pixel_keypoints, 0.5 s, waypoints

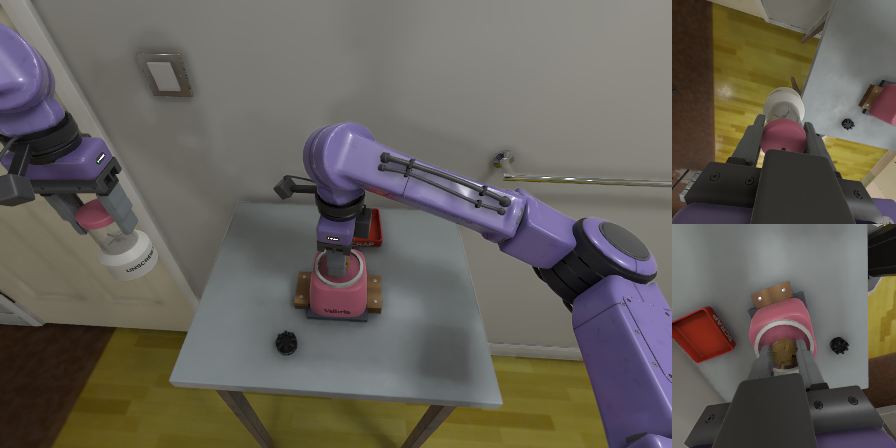R 6 60 565, 0 69 72, -19 71 -68, 34. L -324 -3 468, 0 69 72, 100 0 0, 52. Base. Camera 565, 0 -69 -73

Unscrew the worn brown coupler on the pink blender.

R503476502501537495503566509 L219387501293495501249496501 B500500500
